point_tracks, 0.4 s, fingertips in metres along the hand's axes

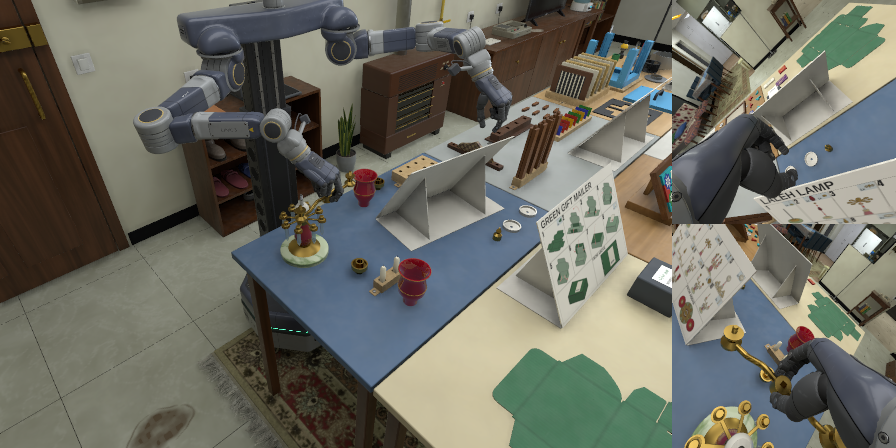R -25 -79 1183, 6 70 71, 93 23 -30, 19, tips 16 29 124, 24 62 125, 7 64 125, -10 43 55, -22 42 51. L 443 -284 1256, 5 76 64, -69 -44 58, 12, tips 15 -28 124, 15 -66 125, 6 -43 74, -10 -40 66, -21 -39 60. Base. Camera 917, 0 -78 -63
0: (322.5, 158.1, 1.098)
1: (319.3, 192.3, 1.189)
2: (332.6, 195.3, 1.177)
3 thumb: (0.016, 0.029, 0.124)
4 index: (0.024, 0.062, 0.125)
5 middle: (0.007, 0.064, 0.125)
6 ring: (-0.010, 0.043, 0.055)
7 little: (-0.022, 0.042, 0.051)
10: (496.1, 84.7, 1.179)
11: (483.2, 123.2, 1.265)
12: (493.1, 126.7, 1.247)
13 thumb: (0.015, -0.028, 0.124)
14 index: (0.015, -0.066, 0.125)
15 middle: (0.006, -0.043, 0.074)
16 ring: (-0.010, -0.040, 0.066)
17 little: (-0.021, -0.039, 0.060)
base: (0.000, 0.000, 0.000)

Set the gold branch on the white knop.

0: (296.7, 149.0, 1.117)
1: (296.9, 183.8, 1.206)
2: (305.3, 185.2, 1.200)
3 thumb: (0.017, 0.052, 0.116)
4 index: (0.022, 0.050, 0.121)
5 middle: (0.006, 0.052, 0.120)
6 ring: (-0.010, 0.042, 0.056)
7 little: (-0.022, 0.041, 0.051)
10: (496.0, 85.1, 1.179)
11: (483.0, 123.5, 1.266)
12: (493.0, 127.0, 1.247)
13 thumb: (0.016, -0.027, 0.124)
14 index: (0.016, -0.066, 0.125)
15 middle: (0.006, -0.044, 0.074)
17 little: (-0.022, -0.039, 0.059)
